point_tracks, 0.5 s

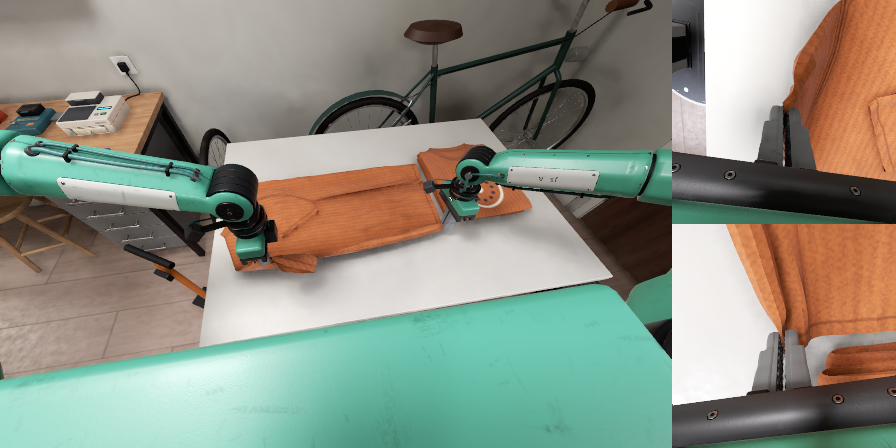R 328 -1 721, 1 64 76, -15 -75 64, 4. L -163 78 554, 0 61 79, -16 -78 60, 3. Base. Head -9 56. Camera 649, 0 -56 -83
0: (460.6, 192.7, 0.629)
1: (446.8, 225.6, 0.713)
2: (443.3, 219.6, 0.728)
10: (248.7, 225.1, 0.459)
11: (263.8, 252.5, 0.561)
12: (263.7, 261.3, 0.547)
base: (0.000, 0.000, 0.000)
head: (-0.151, 0.978)

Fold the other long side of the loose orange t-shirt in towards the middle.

0: (455.7, 180.5, 0.642)
1: (444.9, 216.6, 0.718)
2: (441.2, 211.6, 0.734)
10: (245.8, 184.2, 0.479)
11: (261.0, 219.8, 0.578)
12: (260.6, 228.0, 0.561)
